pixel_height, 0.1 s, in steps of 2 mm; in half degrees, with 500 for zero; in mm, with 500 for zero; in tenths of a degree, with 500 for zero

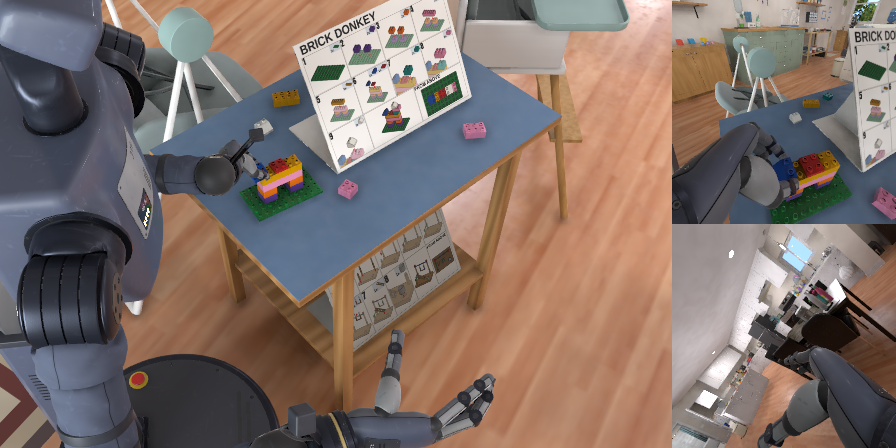R 117 783 434, 51 -7 86, 86 5 -51, 96, tips 15 -12 123, 21 106 124, 4 106 125, -13 107 122, -28 104 102. L -172 1117 1075, 50 81 31, 50 2 -86, 15, tips 16 -25 124, 15 -64 126, 7 -45 63, -10 -43 56, -22 -42 50. Base. Camera 1936, -1 77 64, 100 1 0

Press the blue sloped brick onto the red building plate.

R440360577 L258168410500500500487t500501500i500500500m500500500r500501500l501500500 B500500500
